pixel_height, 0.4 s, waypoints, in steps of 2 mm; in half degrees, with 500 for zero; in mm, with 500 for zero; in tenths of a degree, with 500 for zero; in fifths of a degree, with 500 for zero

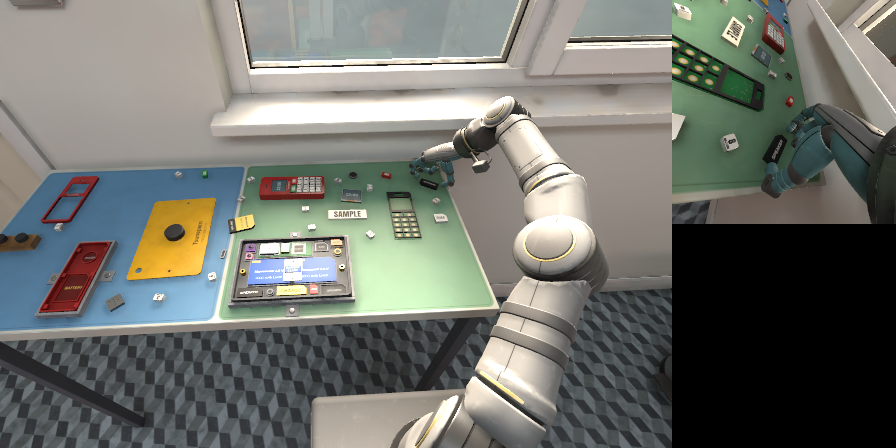R 223 515 598, 0 100 -1, -87 1 49, 34, tips 13 7 93, 13 71 94, 5 36 62. Base. Head -3 48. Camera 1327, 0 74 67, 100 0 0

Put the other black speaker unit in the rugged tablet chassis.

R428184402500500500501t500499500i500501500m500500500 E499500
